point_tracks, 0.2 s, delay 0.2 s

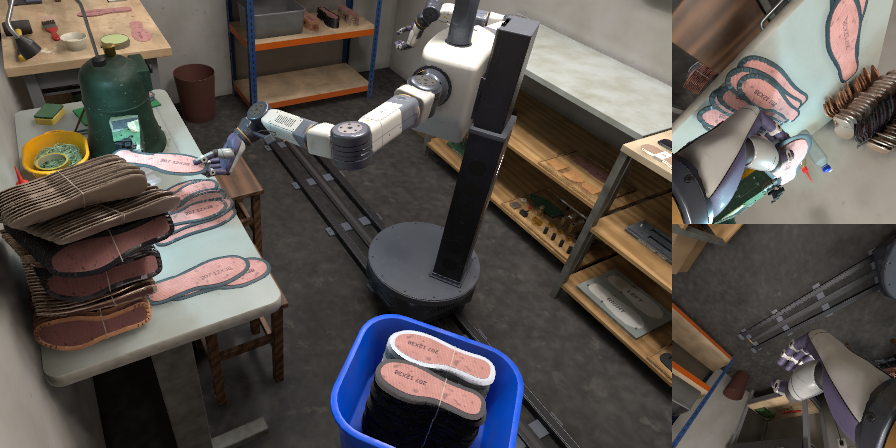R 276 -808 2227, -70 -22 68, 17 87 46, 21, tips 15 28 125, 21 65 125, 4 65 126, -12 65 121, -27 67 109. L -367 -156 1375, -86 21 -47, 8 -85 -52, 0, tips 14 -37 125, 22 -52 126, 4 -51 124, -12 -48 122, -27 -49 109. Base. Camera 1706, 6 -76 -65
0: (421.2, 35.7, 2.145)
1: (398.1, 31.5, 2.217)
2: (399.2, 41.5, 2.236)
3: (0.015, 0.028, 0.125)
4: (0.021, 0.065, 0.125)
5: (0.004, 0.065, 0.126)
6: (-0.012, 0.065, 0.121)
7: (-0.027, 0.067, 0.109)
10: (239.9, 158.0, 1.432)
11: (197.4, 161.4, 1.370)
12: (197.9, 168.2, 1.380)
13: (0.014, -0.037, 0.125)
14: (0.022, -0.052, 0.126)
15: (0.004, -0.051, 0.124)
16: (-0.012, -0.048, 0.122)
17: (-0.027, -0.049, 0.109)
base: (0.000, 0.000, 0.000)

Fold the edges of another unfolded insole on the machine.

0: (421.5, 35.7, 2.144)
1: (398.4, 31.4, 2.216)
2: (399.5, 41.4, 2.235)
3: (0.015, 0.029, 0.125)
6: (-0.012, 0.065, 0.122)
7: (-0.028, 0.066, 0.109)
10: (238.8, 173.5, 1.375)
11: (192.2, 171.4, 1.333)
12: (192.5, 178.3, 1.344)
13: (0.015, -0.052, 0.120)
14: (0.020, -0.044, 0.123)
15: (0.004, -0.049, 0.123)
16: (-0.012, -0.046, 0.121)
17: (-0.028, -0.050, 0.109)
